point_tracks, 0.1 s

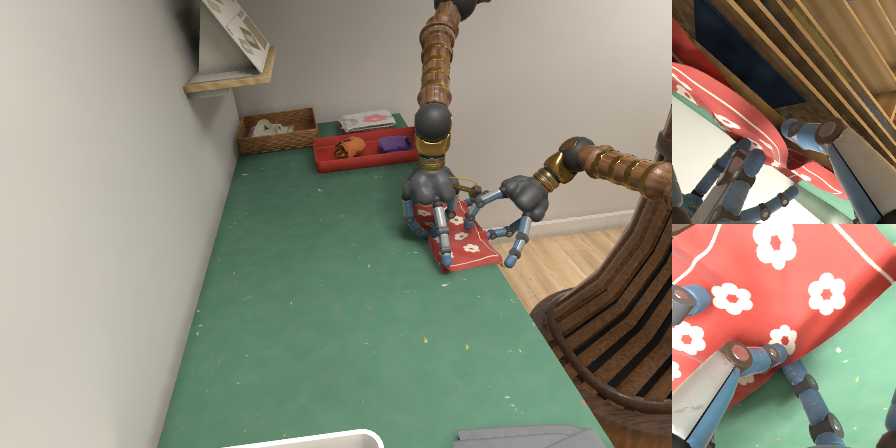R 231 20 1106, 8 85 53, -99 12 -4, 0, tips 0 -9 178, 141 0 160, 1 10 178, -140 0 160. L 367 24 1127, -68 66 32, 73 55 41, 35, tips 0 10 179, 139 0 161, 0 -45 179, -140 0 160. Base. Camera 644, -10 -84 -52
0: (429.6, 188.2, 1.043)
1: (432.1, 230.7, 1.107)
2: (424.2, 231.7, 1.106)
3: (0.000, -0.009, 0.178)
4: (0.141, 0.000, 0.160)
5: (0.001, 0.010, 0.178)
6: (-0.140, 0.000, 0.160)
10: (519.2, 200.5, 1.088)
11: (486.7, 238.2, 1.139)
12: (473.9, 226.5, 1.116)
13: (0.000, 0.010, 0.179)
14: (0.139, 0.000, 0.161)
15: (0.000, -0.045, 0.179)
16: (-0.140, 0.000, 0.160)
base: (0.000, 0.000, 0.000)

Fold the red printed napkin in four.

0: (429.6, 188.2, 1.043)
1: (432.1, 230.7, 1.107)
2: (424.1, 231.7, 1.106)
3: (0.000, -0.003, 0.175)
5: (0.000, 0.001, 0.172)
10: (518.5, 196.3, 1.082)
11: (487.0, 235.0, 1.134)
12: (473.6, 223.6, 1.112)
14: (0.140, 0.000, 0.160)
15: (0.000, -0.044, 0.179)
